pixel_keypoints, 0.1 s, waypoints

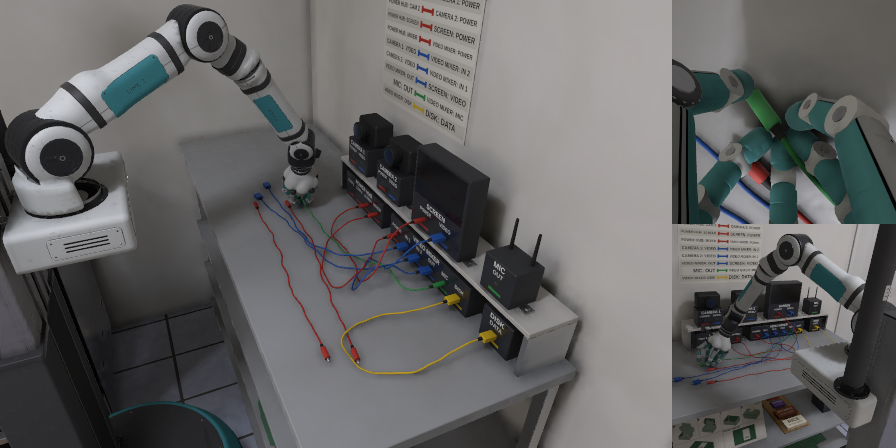R -110 -79 1505, -7 54 84, 14 84 -53, 25, tips 0 -44 147, 16 -5 147, 5 7 147, -6 7 147, -15 -5 147. Base. Camera 755, 0 -85 -53

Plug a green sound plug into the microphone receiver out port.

R464429496463453497464468502t500501500i500500500m499500500r501499499l500500500 B500500500
